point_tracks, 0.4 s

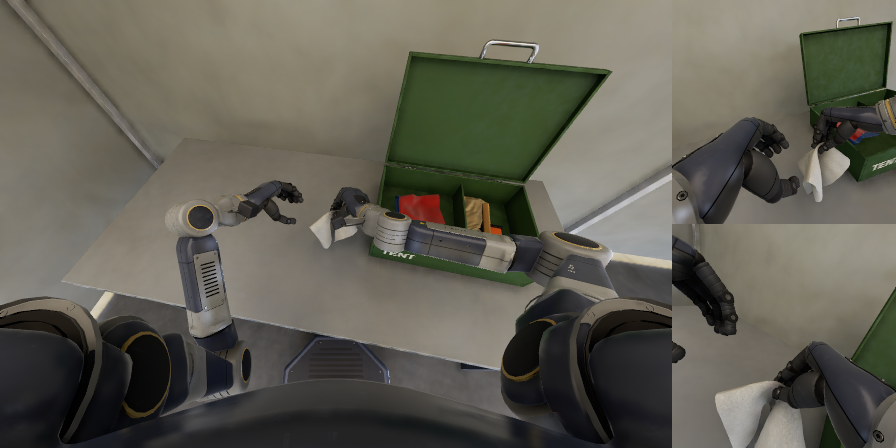R -1 -39 654, -43 27 86, -10 -96 25, 0, tips 15 36 126, 22 51 126, 4 51 127, -13 48 122, -28 49 110. L -107 -37 581, 56 37 74, -19 93 -33, 44, tips 15 -17 124, 21 -76 125, 4 -77 125, -13 -77 122, -28 -79 109. Base. Head 0 57. Camera 718, 0 -54 -84
0: (355.8, 193.9, 0.551)
1: (335.1, 212.9, 0.651)
2: (334.4, 206.3, 0.657)
3: (0.015, 0.036, 0.126)
4: (0.022, 0.051, 0.126)
5: (0.004, 0.051, 0.127)
6: (-0.013, 0.048, 0.122)
7: (-0.028, 0.049, 0.110)
10: (255.9, 185.5, 0.492)
11: (290.7, 220.0, 0.570)
12: (296.8, 197.6, 0.591)
13: (0.015, -0.017, 0.124)
14: (0.021, -0.076, 0.125)
15: (0.004, -0.077, 0.125)
16: (-0.013, -0.077, 0.122)
17: (-0.028, -0.079, 0.109)
base: (0.000, 0.000, 0.000)
head: (0.000, 0.996)

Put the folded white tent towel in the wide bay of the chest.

0: (355.9, 193.9, 0.551)
1: (335.2, 212.8, 0.651)
2: (334.5, 206.3, 0.656)
3: (0.016, 0.053, 0.121)
4: (0.021, 0.043, 0.123)
5: (0.004, 0.045, 0.124)
6: (-0.013, 0.047, 0.122)
10: (259.4, 184.4, 0.493)
11: (294.5, 220.2, 0.567)
12: (296.2, 198.4, 0.599)
13: (0.015, -0.015, 0.124)
14: (0.021, -0.078, 0.125)
16: (-0.013, -0.079, 0.122)
17: (-0.028, -0.081, 0.109)
head: (0.003, 0.994)
